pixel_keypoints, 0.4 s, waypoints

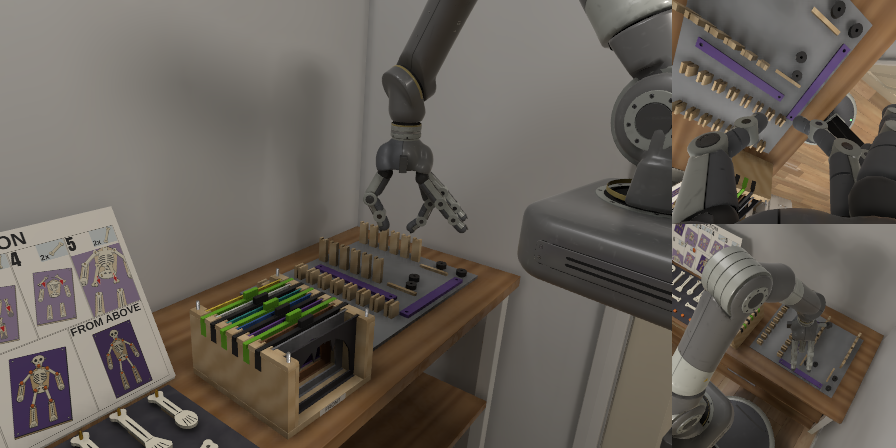R 134 -4 1115, -1 94 34, 99 7 -15, 34, tips 0 -35 176, 30 124 157, 0 22 177, -30 121 160. Base. Camera 559, 4 -94 -35

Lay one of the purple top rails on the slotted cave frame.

R583429541569506547588515528t500504500i500501499m500504501r500504496 B500500500
